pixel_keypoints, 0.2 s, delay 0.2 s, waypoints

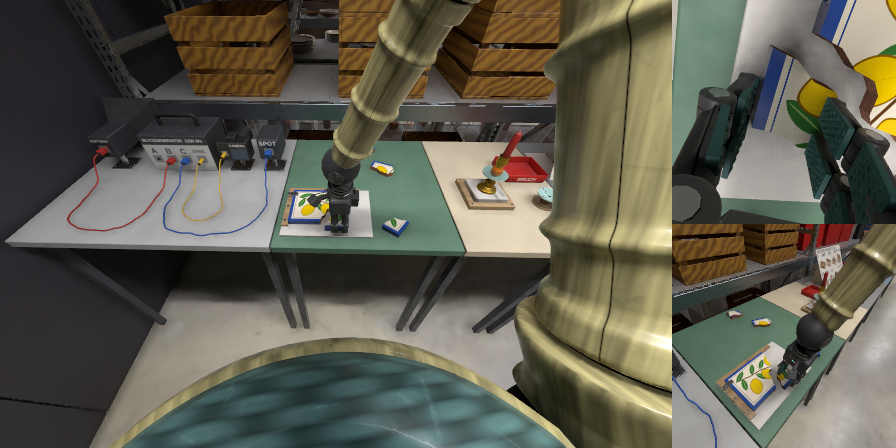R 11 -12 734, 0 51 86, 2 -86 51, 48. Camera 576, 0 -67 -74

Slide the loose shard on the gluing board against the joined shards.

R502453515502504509503481506
